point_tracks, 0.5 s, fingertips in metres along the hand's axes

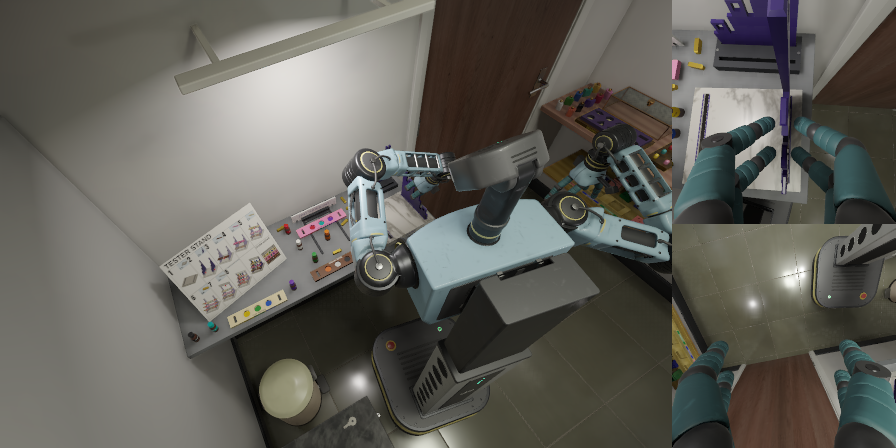R 723 -85 1038, 7 58 81, -96 27 -10, 112, tips 19 -66 131, 19 66 131, -19 66 131, -19 -66 131. L 291 -121 1241, -20 25 95, 85 -43 30, 19, tips 19 18 130, 19 -17 130, -19 -16 130, -19 16 130. Base. Camera 1061, -8 -58 -81
0: (591.6, 167.2, 0.941)
1: (589.4, 189.8, 1.045)
2: (551.4, 200.8, 1.031)
3 thumb: (0.019, -0.066, 0.131)
4 index: (0.019, 0.066, 0.131)
5 middle: (-0.019, 0.066, 0.131)
6 ring: (-0.019, -0.066, 0.131)
10: (429.4, 177.5, 1.128)
11: (418.2, 187.8, 1.247)
12: (410.0, 192.0, 1.236)
13 thumb: (0.019, 0.018, 0.130)
14 index: (0.019, -0.017, 0.130)
15 middle: (-0.019, -0.016, 0.130)
16 ring: (-0.019, 0.016, 0.130)
base: (0.000, 0.000, 0.000)

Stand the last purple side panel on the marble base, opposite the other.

0: (591.5, 167.3, 0.941)
1: (589.3, 189.8, 1.045)
2: (551.3, 200.8, 1.031)
10: (434.2, 172.8, 1.091)
11: (422.6, 183.8, 1.210)
12: (413.7, 188.1, 1.199)
13 thumb: (0.019, 0.019, 0.131)
14 index: (0.019, -0.018, 0.131)
15 middle: (-0.019, -0.018, 0.131)
16 ring: (-0.019, 0.019, 0.131)
